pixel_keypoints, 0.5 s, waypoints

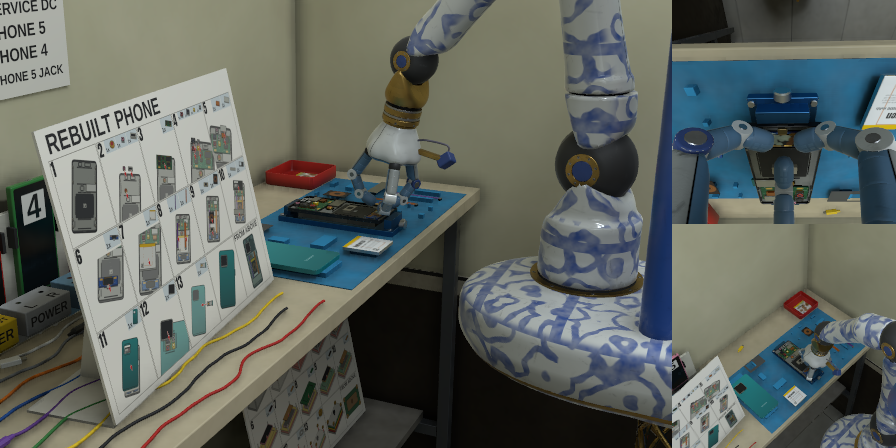R 73 -25 1513, -19 90 39, -82 7 -57, 21, tips 0 -19 132, 16 9 132, -16 9 132. Base. Camera 477, 0 -95 -31

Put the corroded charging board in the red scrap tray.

R558382502548483498537484505t500509496i488494494m512493494 B500500500
